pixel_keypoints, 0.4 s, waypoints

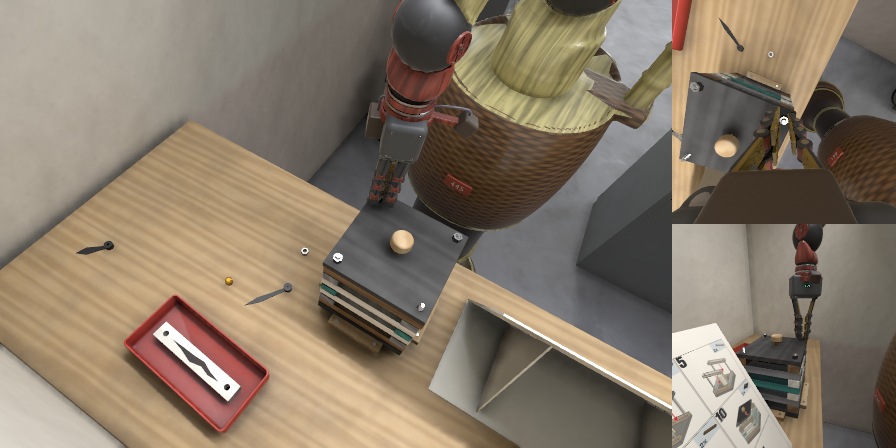R 76 -54 645, -9 54 84, 12 -83 55, 12. Base. Camera 695, 8 -55 -83

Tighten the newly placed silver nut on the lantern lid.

R562371499542455506548443493
